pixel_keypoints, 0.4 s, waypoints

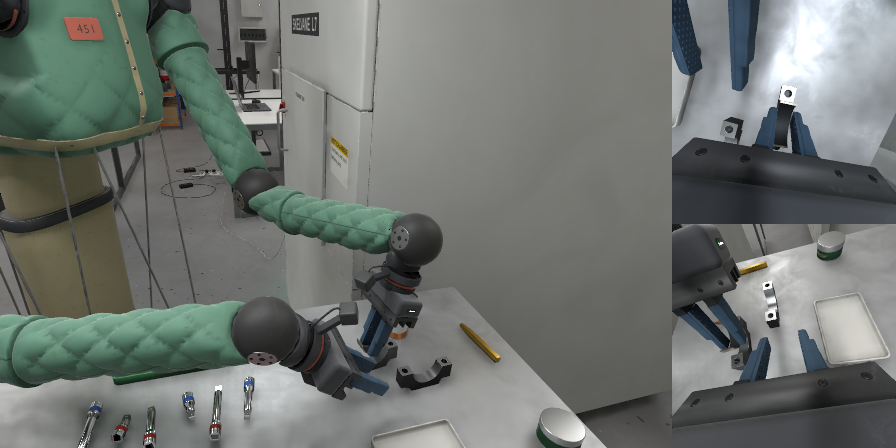R 58 238 663, 73 47 50, 32 41 -85, 40. L 62 214 753, -33 90 27, -41 -40 82, 20. Camera 1412, 3 -91 -42

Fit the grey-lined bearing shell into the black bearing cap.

R479688500 L559579491530658489539676494
